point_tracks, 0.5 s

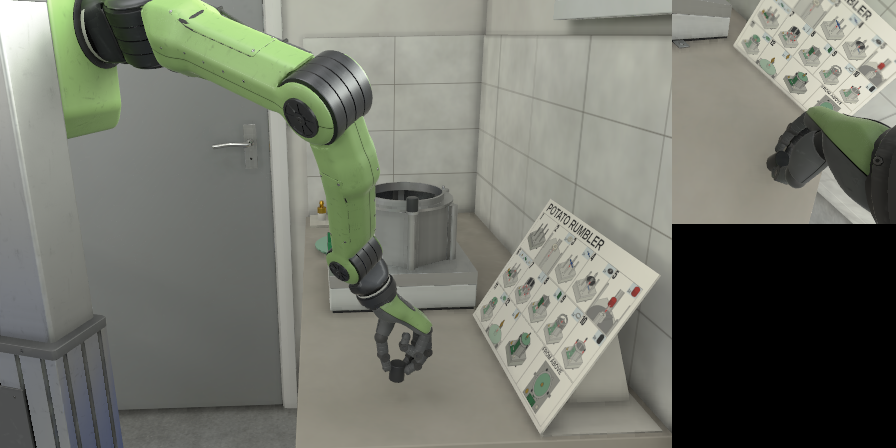R 106 235 1026, -11 96 27, 97 4 23, 19, tips 15 27 124, 24 61 125, 6 61 126, -10 43 56. Base. Camera 1360, -2 -95 -30
0: (408.0, 296.8, 0.994)
1: (387.1, 362.9, 1.022)
2: (409.1, 362.7, 1.031)
3: (0.015, 0.027, 0.124)
4: (0.024, 0.061, 0.125)
5: (0.006, 0.061, 0.126)
6: (-0.010, 0.043, 0.056)
base: (0.000, 0.000, 0.000)

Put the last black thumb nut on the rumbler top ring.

0: (425.9, 282.0, 1.018)
1: (419.1, 348.2, 1.048)
2: (432.8, 346.7, 1.051)
3: (0.016, 0.046, 0.119)
4: (0.023, 0.052, 0.122)
5: (0.006, 0.050, 0.121)
6: (-0.010, 0.042, 0.056)
